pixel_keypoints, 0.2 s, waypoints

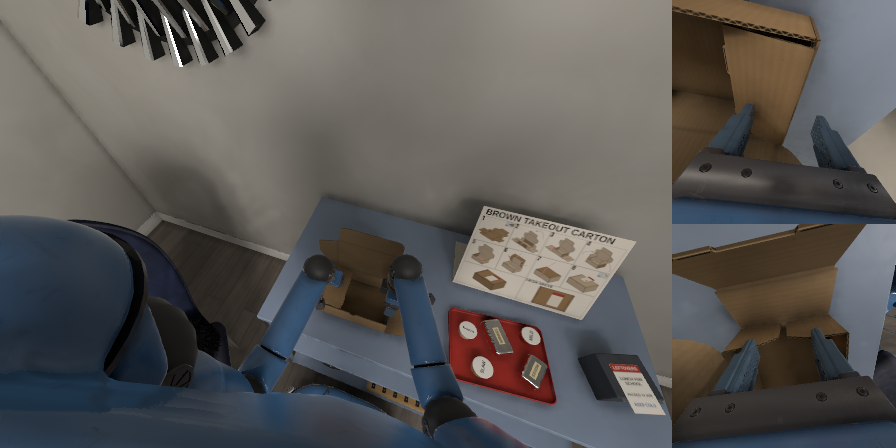R 177 250 844, 0 61 79, -33 75 -58, 66. L -19 183 891, 12 30 95, -95 -26 20, 73. Base. Head 20 52. Camera 1701, 0 -62 -79

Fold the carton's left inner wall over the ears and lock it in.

R561593508557597510550638503 L489584525488577522504585529 B500500500 E500500
